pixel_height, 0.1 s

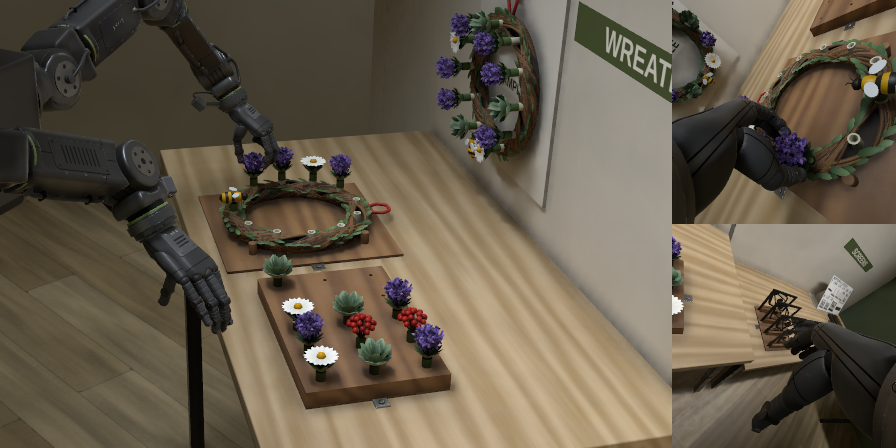R -165 750 1271, -1 100 0, 87 1 -50, 81, tips 13 -10 103, 18 89 104, 3 90 105, -11 90 102, -24 88 86. L -140 885 2096, 0 100 0, -94 0 35, 41, tips 13 -11 104, 20 -65 105, 5 -64 105, -8 -35 47, -18 -35 43. Base. Camera 957, 1 44 90, 100 -3 0

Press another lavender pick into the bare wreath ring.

R195307207500500500500 L253159073499500501501t500500500i500499500m499499500r500500500l501501500 B500500500
